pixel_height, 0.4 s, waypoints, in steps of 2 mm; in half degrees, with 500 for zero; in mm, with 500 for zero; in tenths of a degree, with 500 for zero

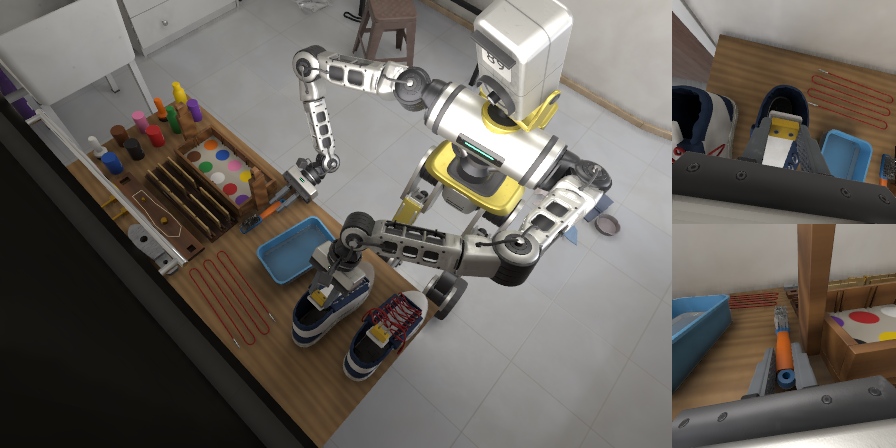R -124 1084 664, -73 25 -63, -67 -13 73, 21. L 13 898 316, -32 89 -32, -71 0 71, 35. Base. Camera 1859, 5 87 49, 100 -5 0

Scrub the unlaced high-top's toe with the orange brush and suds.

R276196416511503467479 L320294481500500500466 B500500500
